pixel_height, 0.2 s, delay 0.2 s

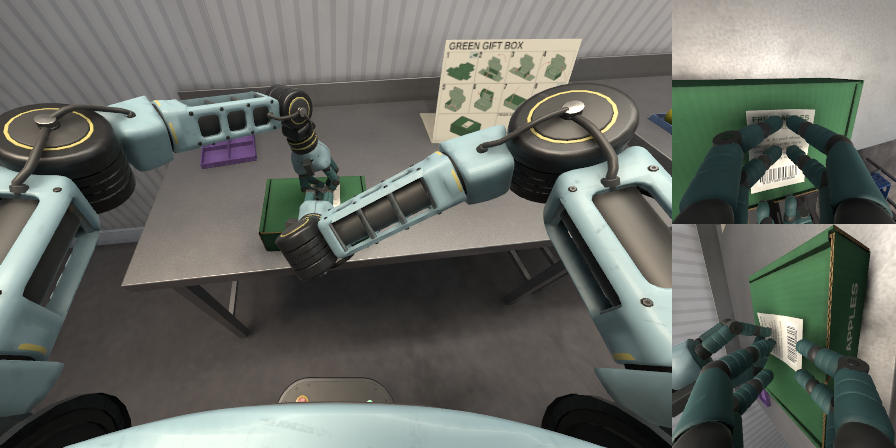R -33 440 354, 3 62 79, -3 79 -62, 24, tips 19 -20 131, 19 20 131, -19 20 131, -19 -20 131. L -29 459 444, 26 97 2, 96 -26 3, 3, tips 19 10 131, 19 -9 131, -19 -10 131, -19 10 131. Base. Head 0 54. Camera 561, 0 81 59, 100 0 0

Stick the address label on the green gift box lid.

R323212126500500500506t500497500i500503500m500503500r500497500 L323186105499500500520t500500500i500480505m500487504r500500500 B500500500
